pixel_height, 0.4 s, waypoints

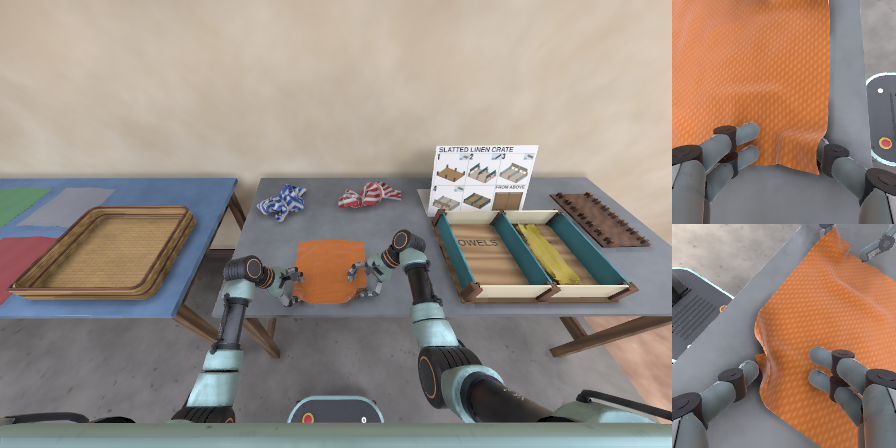R 75 705 354, -57 81 -13, -53 -24 81, 45, tips 0 -32 145, 12 30 146, -12 30 147. L -129 707 341, 45 87 21, 0 23 -97, 45, tips 0 31 145, 12 -30 146, -12 -30 147. Base. Head 0 48. Camera 733, 0 74 67, 100 0 0

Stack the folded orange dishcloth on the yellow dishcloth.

R359282048500501500499t500500500i500501500m500501500 L296287046500500500499t500500500i500499500m500499500 B500500500
